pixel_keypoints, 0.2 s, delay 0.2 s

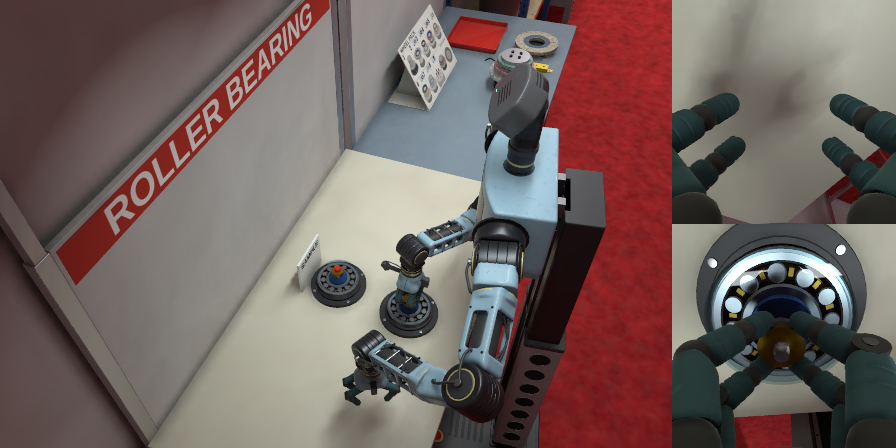R 216 220 1748, 6 68 73, 48 -66 58, 10, tips 19 -14 129, 19 11 129, -19 10 130, -19 -14 130. L 91 439 1533, 5 69 72, 99 -12 5, 59, tips 19 38 120, 19 -38 120, -19 -38 120, -19 38 120. Base. Camera 1499, -5 -69 -72

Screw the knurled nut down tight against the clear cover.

R574572500573621494571600505t499490502i500514502m500515501r500489501 L534717500550750500518756500t500500500i500500500m500500500r500500500 B500500500
